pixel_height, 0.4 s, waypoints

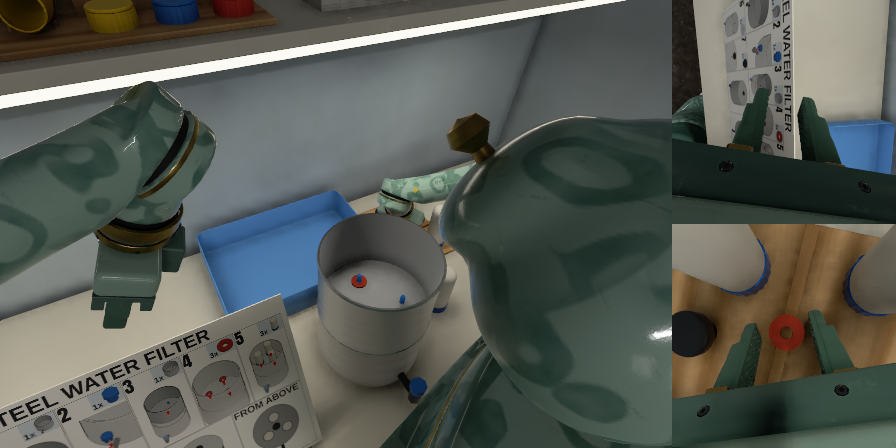R 212 753 772, 26 89 38, 82 0 -57, 44. L -218 353 241, -42 91 -3, -26 -9 96, 28. Base. Camera 784, 2 69 72, 100 -3 0

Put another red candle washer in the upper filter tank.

R403228032500500500483 L116301432500500500500 B500500500
